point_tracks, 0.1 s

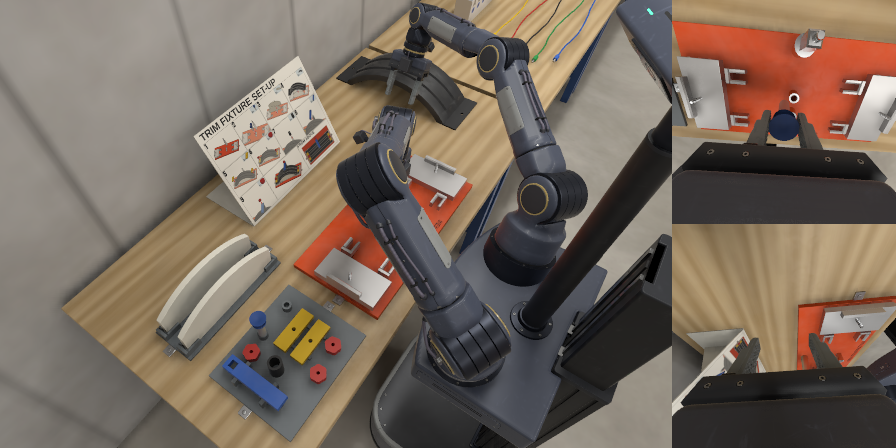R 194 -388 1388, -24 82 52, 81 46 -36, 70. L 130 -82 1167, 0 60 80, 58 -65 49, 37. Base. Camera 1046, -1 -60 -80
0: (412.1, 54.2, 1.326)
1: (386.4, 89.1, 1.404)
2: (412.2, 99.8, 1.372)
10: (390.9, 156.6, 1.071)
11: (392.2, 183.7, 1.180)
12: (380.4, 197.4, 1.153)
base: (0.000, 0.000, 0.000)

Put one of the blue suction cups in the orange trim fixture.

0: (412.1, 54.2, 1.326)
1: (386.5, 89.1, 1.405)
2: (412.2, 99.8, 1.373)
10: (396.2, 157.9, 1.094)
11: (396.1, 185.3, 1.202)
12: (386.6, 196.5, 1.179)
